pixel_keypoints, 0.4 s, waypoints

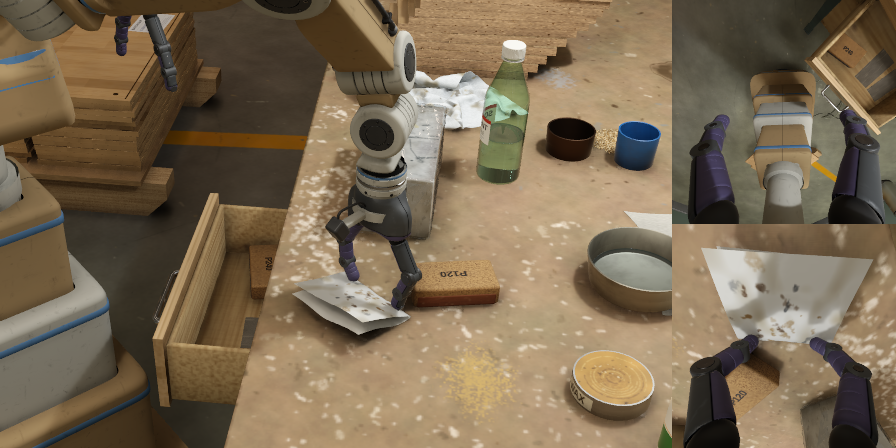R 50 77 1235, -2 82 57, -70 -42 58, 60, tips 0 -38 146, 0 39 147. L -288 -241 1467, -2 82 57, 63 46 -63, 126, tips 0 75 146, 0 -74 147. Camera 962, 2 -82 -57

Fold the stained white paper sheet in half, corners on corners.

R542455493559595494517554492t500500500i500500500 L301149500334286500285236500
